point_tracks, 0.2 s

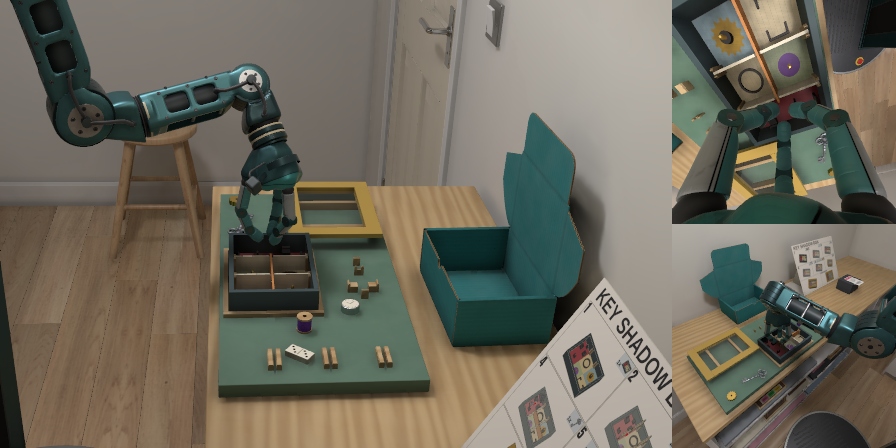R -113 14 1518, -9 90 42, -71 -36 61, 17, tips 0 -15 153, 14 8 153, -17 10 154. Base. Camera 803, 5 -89 -45
0: (271.4, 164.9, 1.467)
1: (274.6, 235.6, 1.507)
2: (260.0, 227.6, 1.529)
3: (0.000, -0.015, 0.153)
4: (0.014, 0.008, 0.153)
5: (-0.017, 0.010, 0.154)
base: (0.000, 0.000, 0.000)

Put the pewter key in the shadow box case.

0: (262.3, 150.8, 1.518)
1: (267.9, 218.5, 1.561)
2: (252.1, 212.9, 1.577)
3: (0.000, -0.016, 0.153)
5: (-0.014, 0.008, 0.153)
